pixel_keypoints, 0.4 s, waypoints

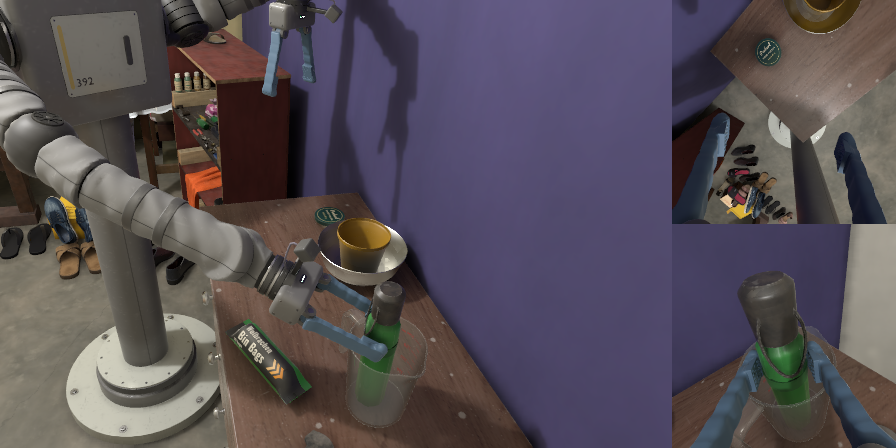R 64 165 690, 87 49 3, -26 53 -81, 50. L -100 -309 1006, -9 82 56, -56 42 -71, 124. Camera 673, 9 -82 -56

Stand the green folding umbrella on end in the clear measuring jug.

R472605499546633509536694489 L456202500
